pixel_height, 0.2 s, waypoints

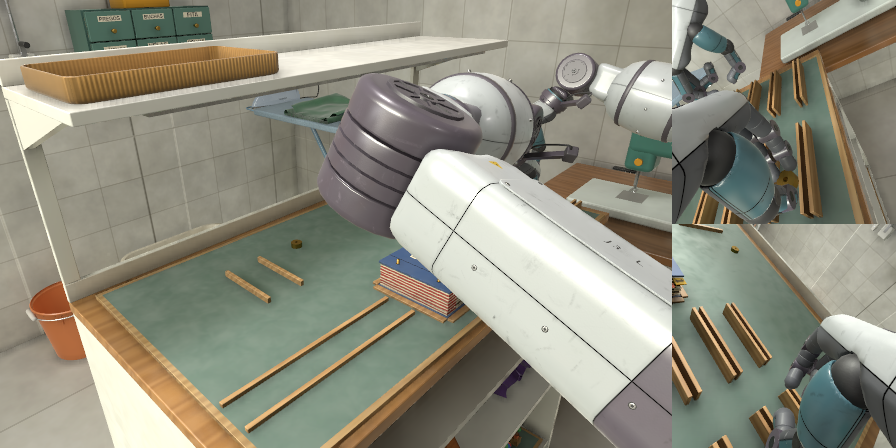R 413 394 1108, 0 100 0, -97 0 25, 14, tips 24 34 133, 26 82 135, 9 54 93. L 353 419 878, 0 100 1, -47 1 -88, 14, tips 21 -42 153, 33 -77 154, 8 -75 154. Base. Camera 519, -1 43 90, 100 2 0

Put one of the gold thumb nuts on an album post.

R510170125500500500501t500500500i500500500m500500500 L495220110500481500486t500491498i499507498m500503499 B500500500
